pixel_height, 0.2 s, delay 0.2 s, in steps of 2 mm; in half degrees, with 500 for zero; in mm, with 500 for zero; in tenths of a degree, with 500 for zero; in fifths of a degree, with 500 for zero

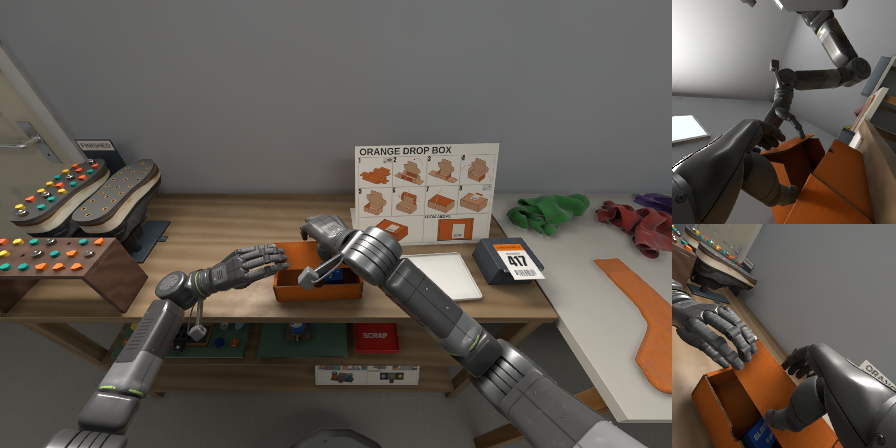R -48 452 393, -21 92 32, -50 -38 78, 62, tips 15 8 124, 21 85 126, 4 85 125, -12 86 122, -28 87 109. L -140 498 369, 83 33 45, -47 84 27, 69, tips 9 -10 124, 21 -95 125, 4 -94 125, -12 -96 121, -28 -92 108. Base. Head 0 42. Camera 1409, 0 69 73, 100 0 0

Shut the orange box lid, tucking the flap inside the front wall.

R314250468484500490499t500500500i500500500m500500500r500500500l500500500 L276270453499500500526t510524498i500498500m500495500r500497500l500493496
